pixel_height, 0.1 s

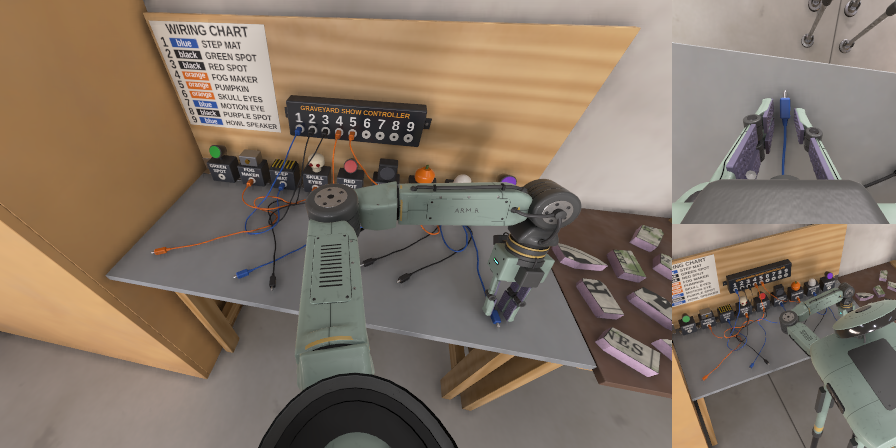R 349 524 263, -2 96 -28, -100 0 7, 26. Base. Head 11 46. Camera 552, 0 71 70, 100 0 0

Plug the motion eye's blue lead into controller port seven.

R496307025500500500500 B500500500
